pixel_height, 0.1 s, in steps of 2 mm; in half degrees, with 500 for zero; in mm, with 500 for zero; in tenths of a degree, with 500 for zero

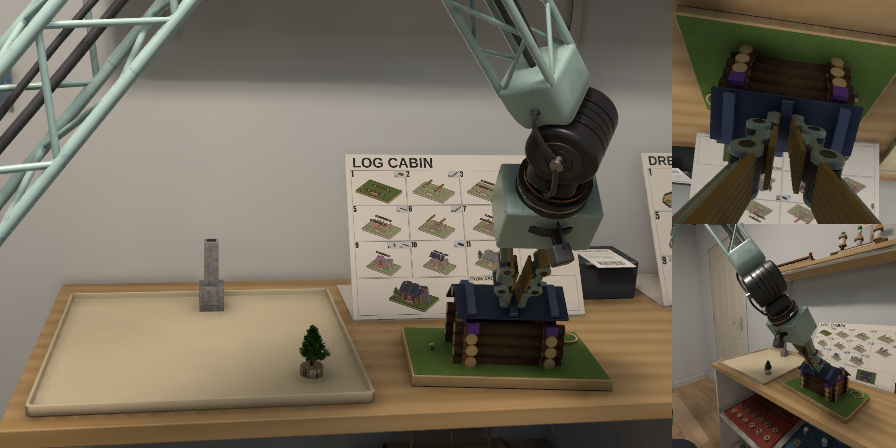R 270 398 1186, 0 77 64, -100 0 -1, 11. Base. Camera 1355, 1 25 97, 100 -3 0

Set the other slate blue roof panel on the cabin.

R512294474500500500496 B500500500
